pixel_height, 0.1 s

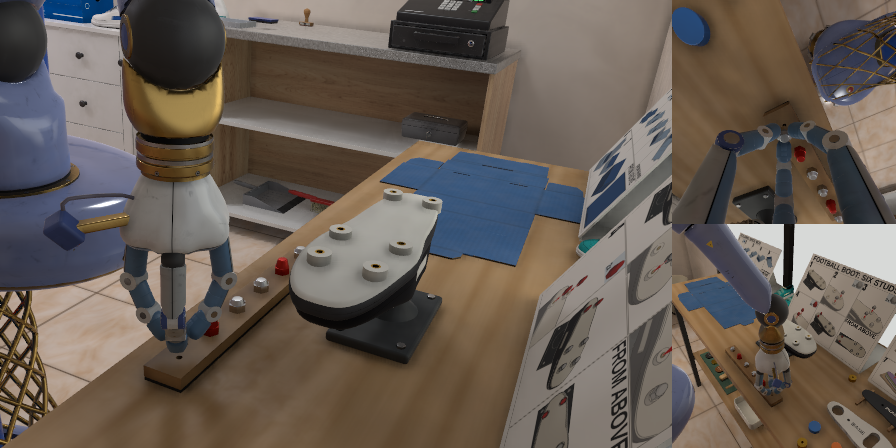R -117 308 474, -1 100 1, -16 -1 99, 12, tips 0 -13 146, 12 7 147, -13 7 146. Base. Camera 356, 3 38 92, 100 -8 0

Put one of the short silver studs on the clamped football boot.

R176290086500482500488t500505498i493497497m507496497 B500500500
